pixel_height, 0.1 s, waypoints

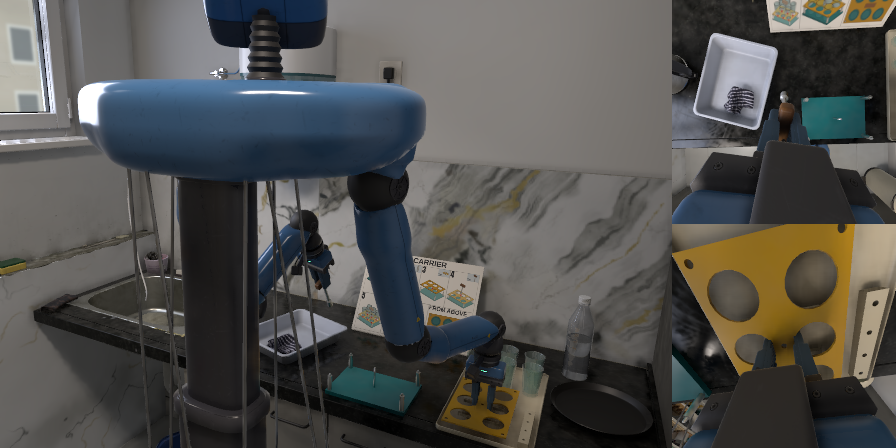R 404 777 1229, 0 100 0, 89 0 -45, 28. L -28 519 1434, 22 88 42, 78 10 -62, 17. Base. Camera 810, 0 23 97, 100 -2 0

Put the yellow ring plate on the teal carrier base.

R481393062501499500472 L322281292499501500483 B500501500
